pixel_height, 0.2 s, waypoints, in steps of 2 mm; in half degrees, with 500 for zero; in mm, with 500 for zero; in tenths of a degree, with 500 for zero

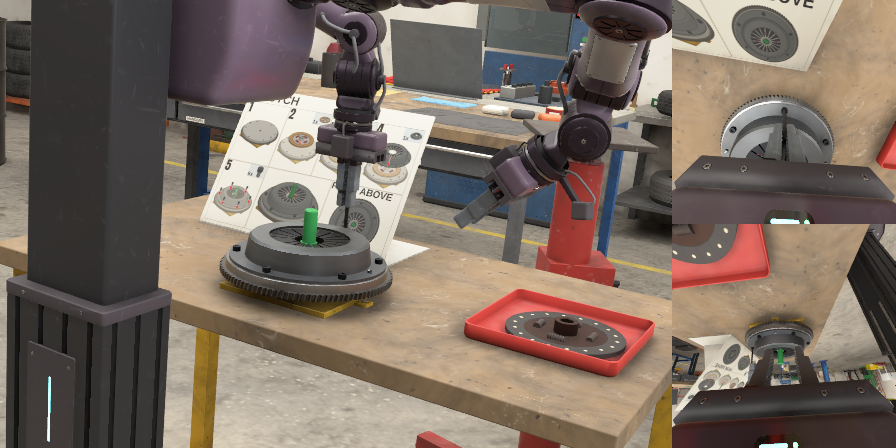R 218 309 1337, -59 71 39, -55 0 -84, 30. L 49 361 1610, 0 100 0, 89 0 -47, 5. Base. Camera 1296, 2 24 97, 100 -9 0

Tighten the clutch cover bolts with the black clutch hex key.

R469215494 L350193473500498500495 B500500500
